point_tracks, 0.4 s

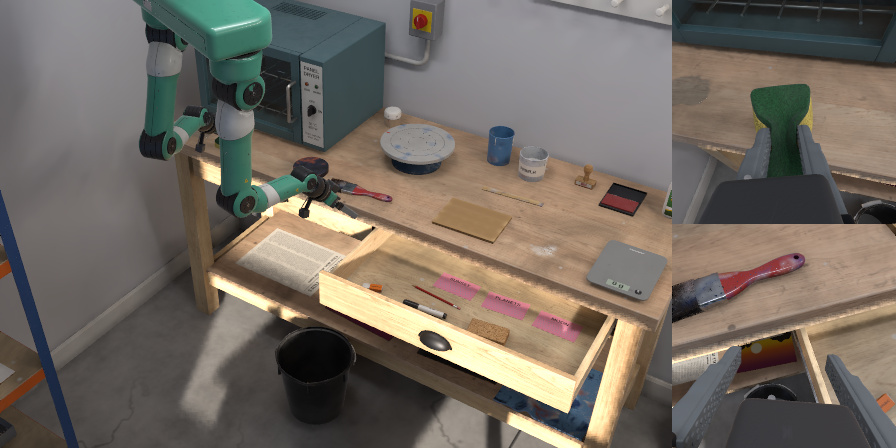R 26 -52 2418, 48 30 82, 61 56 -56, 80. L -367 -298 2653, 24 12 96, 95 18 -25, 25. Base. Camera 2316, -1 -81 -59
0: (324.1, 192.8, 2.319)
1: (333.6, 196.9, 2.446)
2: (353.9, 215.0, 2.390)
10: (210.5, 124.9, 2.538)
11: (230.7, 134.4, 2.648)
12: (218.3, 132.5, 2.659)
base: (0.000, 0.000, 0.000)

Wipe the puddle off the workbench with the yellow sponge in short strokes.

0: (324.1, 192.8, 2.319)
1: (333.6, 196.9, 2.446)
2: (354.0, 215.0, 2.390)
10: (210.9, 123.3, 2.555)
11: (229.8, 132.5, 2.666)
12: (218.5, 130.9, 2.676)
